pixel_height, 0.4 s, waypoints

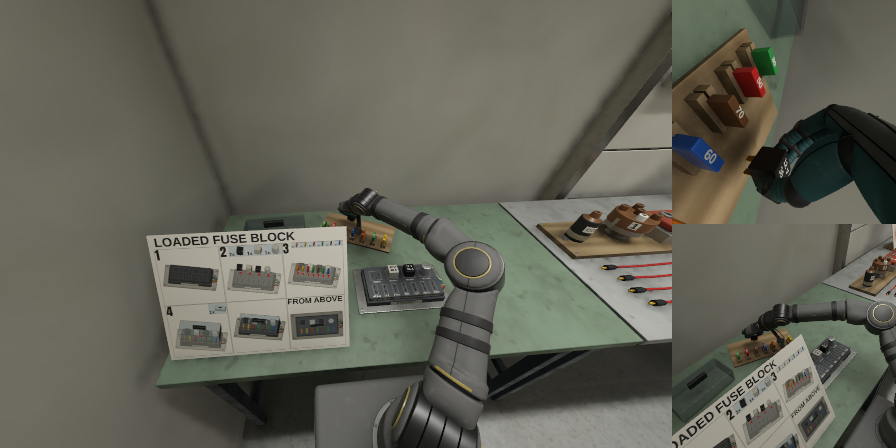R 59 527 660, 34 81 49, -83 0 56, 23, tips 13 21 104, 17 57 105, 3 57 105. Base. Camera 591, 0 66 76, 100 0 0

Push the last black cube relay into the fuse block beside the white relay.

R362216065500540500485t501511497i500492498m500496499 B500500500
